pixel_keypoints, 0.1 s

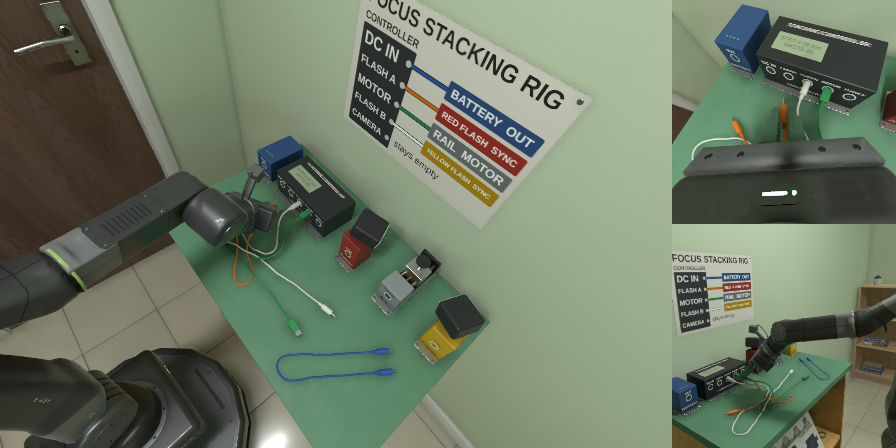R -157 -38 758, 19 -13 97, 92 37 -13, 11. Base. Camera 701, 10 -56 -82

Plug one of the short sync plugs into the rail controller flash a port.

R414489494438481492446487492
